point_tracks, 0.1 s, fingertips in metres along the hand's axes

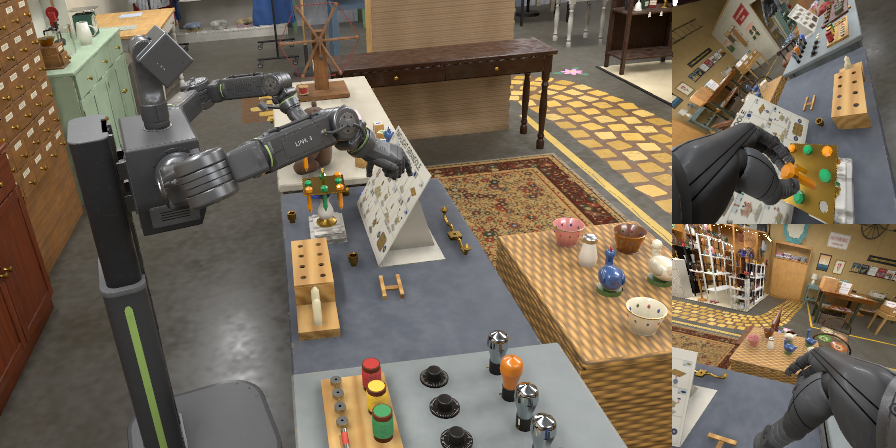R 117 -112 1422, 11 55 83, 99 -1 -12, 53, tips 12 -5 104, 12 84 105, 5 37 62, -8 34 55, -18 33 50. L -96 -231 1938, 7 89 46, -77 -25 59, 15, tips 12 -26 104, 20 -53 106, 6 -54 106, -8 -35 48, -18 -35 43. Base. Camera 961, -7 -89 -46
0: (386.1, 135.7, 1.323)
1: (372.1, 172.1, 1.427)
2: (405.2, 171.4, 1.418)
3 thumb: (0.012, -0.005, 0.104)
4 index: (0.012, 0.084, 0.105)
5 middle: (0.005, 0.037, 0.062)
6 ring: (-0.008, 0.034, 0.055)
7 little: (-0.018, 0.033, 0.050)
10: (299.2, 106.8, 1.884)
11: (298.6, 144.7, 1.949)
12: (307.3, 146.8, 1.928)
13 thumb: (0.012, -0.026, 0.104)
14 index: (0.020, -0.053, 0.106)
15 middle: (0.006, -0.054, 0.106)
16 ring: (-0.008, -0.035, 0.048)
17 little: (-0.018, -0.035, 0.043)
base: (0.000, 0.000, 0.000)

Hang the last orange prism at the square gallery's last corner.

0: (386.2, 135.7, 1.323)
1: (372.1, 172.1, 1.427)
2: (405.3, 171.4, 1.418)
4 index: (0.012, 0.083, 0.105)
5 middle: (0.005, 0.037, 0.061)
7 little: (-0.018, 0.033, 0.049)
10: (300.2, 112.0, 1.914)
11: (301.3, 149.4, 1.975)
12: (306.3, 150.7, 1.963)
13 thumb: (0.014, -0.041, 0.099)
14 index: (0.019, -0.045, 0.103)
15 middle: (0.005, -0.047, 0.103)
